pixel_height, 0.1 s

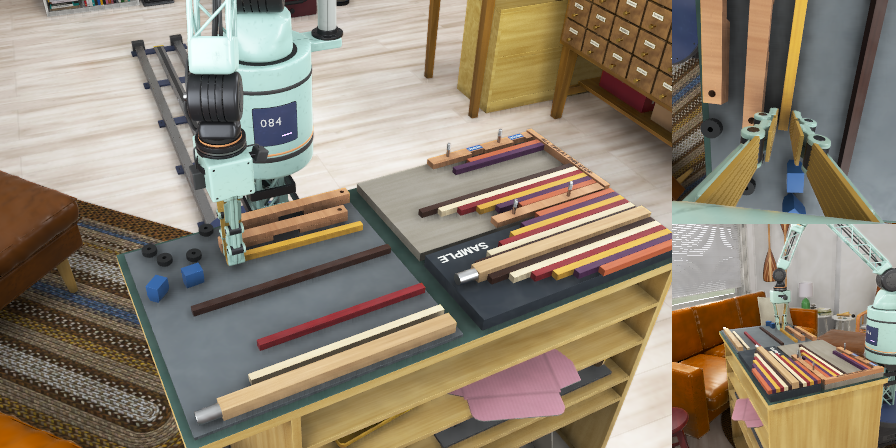R -204 887 1066, 0 100 0, 39 0 -92, 20. Camera 927, 0 61 79, 100 0 0

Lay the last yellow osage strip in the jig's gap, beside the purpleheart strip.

R232249039500500500488
